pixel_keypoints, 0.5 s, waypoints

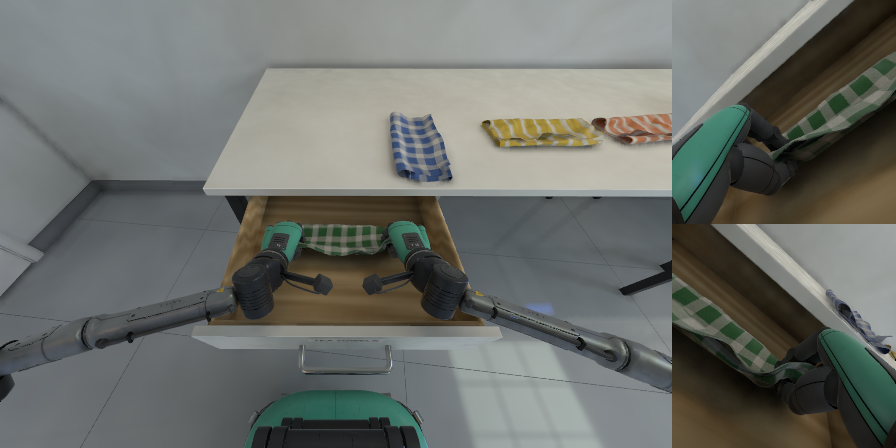R 130 50 550, -3 25 97, -9 -96 25, 0, tips 14 46 122, 24 55 127, 3 55 126, -13 47 122, -27 49 109. L -92 52 553, 4 25 97, -9 96 -25, 0, tips 17 -39 123, 23 -52 126, 8 -50 126, -13 -47 121, -27 -49 110. Base. Head 0 35. Camera 1151, 0 -62 -79

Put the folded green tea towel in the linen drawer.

R568516499552538498551526499t505525486i495478490m502488494r500500500l500501500 L450517499461538498463526498t503470484i496521490m496511493r500500500l500500500
